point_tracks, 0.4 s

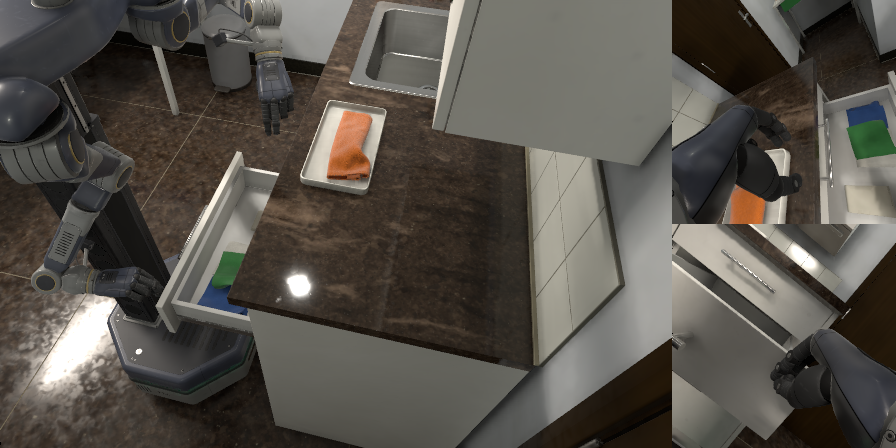R -460 171 1192, 60 49 63, 80 -38 -47, 0, tips 15 43 123, 24 51 126, 5 51 125, -10 41 60, -21 40 55. L -154 -238 1096, -2 69 73, -22 -71 67, 45, tips 15 -17 124, 24 -77 126, 7 -77 126, -10 -41 66, -21 -39 60. Base. Camera 1761, 3 -62 -79
0: (112.7, 269.8, 1.117)
1: (152.7, 291.0, 1.197)
2: (157.5, 288.6, 1.188)
3: (0.015, 0.043, 0.123)
4: (0.024, 0.051, 0.126)
5: (0.005, 0.051, 0.125)
6: (-0.010, 0.041, 0.060)
7: (-0.021, 0.040, 0.055)
10: (264.8, 74.8, 1.009)
11: (268.0, 113.9, 1.118)
12: (271.4, 129.6, 1.074)
13: (0.015, -0.017, 0.124)
14: (0.024, -0.077, 0.126)
15: (0.007, -0.077, 0.126)
16: (-0.010, -0.041, 0.066)
17: (-0.021, -0.039, 0.060)
base: (0.000, 0.000, 0.000)

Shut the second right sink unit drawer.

0: (114.9, 270.6, 1.116)
1: (154.7, 291.7, 1.196)
2: (159.6, 289.3, 1.187)
3: (0.016, 0.046, 0.122)
4: (0.023, 0.049, 0.125)
5: (0.006, 0.050, 0.125)
6: (-0.010, 0.042, 0.061)
7: (-0.021, 0.040, 0.054)
10: (264.8, 74.9, 1.009)
11: (268.0, 113.9, 1.118)
12: (271.4, 129.7, 1.074)
13: (0.015, -0.018, 0.124)
14: (0.024, -0.076, 0.126)
15: (0.006, -0.076, 0.125)
16: (-0.010, -0.041, 0.065)
17: (-0.021, -0.039, 0.059)
